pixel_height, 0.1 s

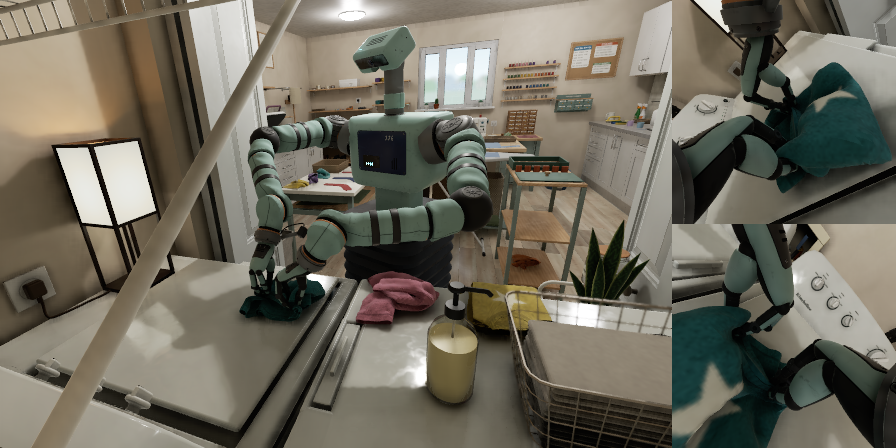R -196 421 686, -1 100 0, -39 0 -92, 0, tips 13 28 104, 18 39 104, 4 39 105. L -119 421 633, 1 100 0, 99 -1 -13, 0, tips 13 -32 105, 20 -45 105, 4 -46 105. Base. Camera 470, -2 35 94, 100 6 0

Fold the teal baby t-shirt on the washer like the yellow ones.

R260295043499499500500t503524490i497485492m500492495 L289305044500500500499t503475488i496516492m500508496 B500500500
